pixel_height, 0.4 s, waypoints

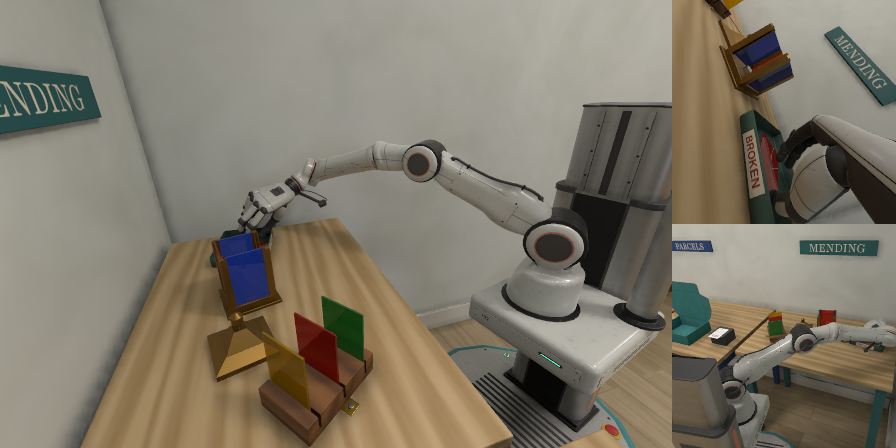R -297 431 931, -58 81 -4, -46 -37 -81, 48, tips 21 30 177, 33 99 178, 9 99 178, -14 57 94, -31 55 84. Camera 473, -2 40 92, 100 5 0

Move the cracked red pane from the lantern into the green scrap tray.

R253232048500500500497t501502500i500500500m500500500r500500499l500500500
